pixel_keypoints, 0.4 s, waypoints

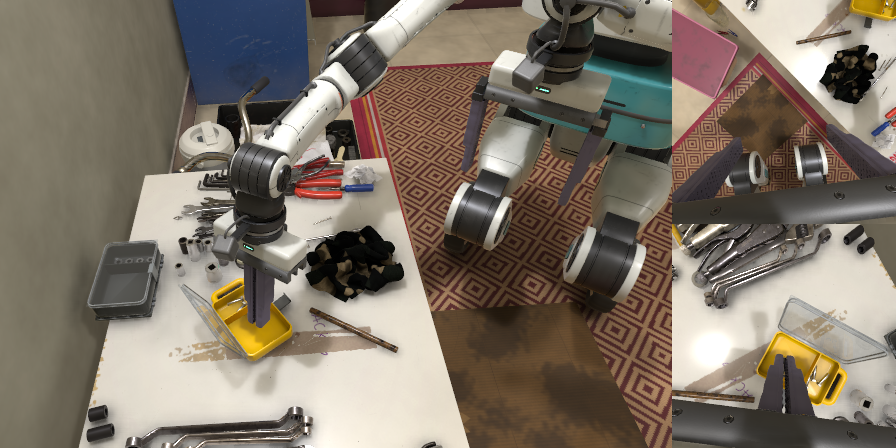R -120 142 764, -10 81 58, -85 -37 37, 4. L 253 -67 695, 1 69 72, -86 -37 36, 128. Camera 707, -1 -69 -72

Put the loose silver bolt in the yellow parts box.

R421546504426638505415629503 L702319500
